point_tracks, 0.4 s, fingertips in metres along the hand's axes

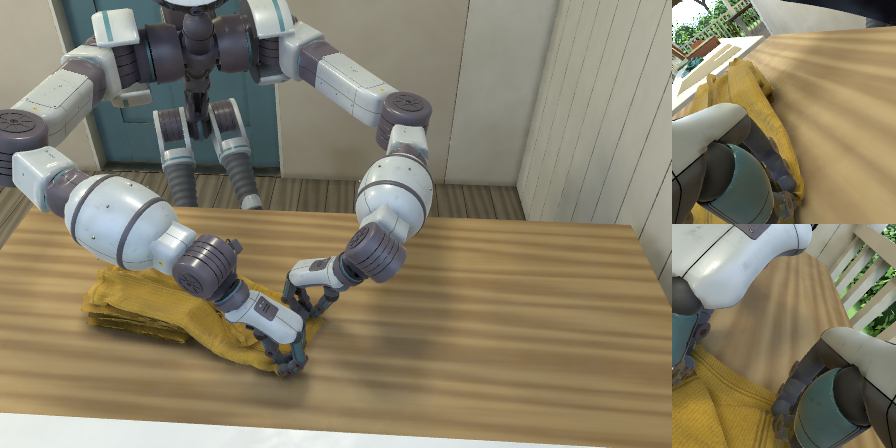R -103 254 1147, 1 78 63, 94 21 -27, 0, tips 22 53 150, 30 68 152, 6 69 153. L -49 175 1246, -7 76 64, 94 27 -21, 0, tips 21 -51 151, 30 -69 153, 6 -69 152. Base. Camera 944, 0 -77 -63
0: (276.0, 314.3, 1.072)
1: (275.6, 356.2, 1.150)
2: (285.3, 359.1, 1.145)
3 thumb: (0.022, 0.053, 0.150)
4 index: (0.030, 0.068, 0.152)
5 middle: (0.006, 0.069, 0.153)
10: (314.2, 266.5, 1.169)
11: (315.7, 309.9, 1.244)
12: (306.6, 307.0, 1.248)
13 thumb: (0.021, -0.051, 0.151)
14 index: (0.030, -0.069, 0.153)
15 middle: (0.006, -0.069, 0.152)
base: (0.000, 0.000, 0.000)

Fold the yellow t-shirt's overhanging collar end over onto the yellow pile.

0: (275.7, 313.0, 1.070)
1: (275.2, 355.0, 1.148)
2: (285.0, 357.9, 1.143)
3 thumb: (0.023, 0.059, 0.148)
4 index: (0.029, 0.062, 0.150)
5 middle: (0.006, 0.067, 0.152)
10: (312.0, 265.0, 1.167)
11: (314.9, 308.4, 1.243)
12: (305.5, 305.6, 1.247)
13 thumb: (0.023, -0.060, 0.148)
14 index: (0.029, -0.061, 0.150)
15 middle: (0.006, -0.068, 0.152)
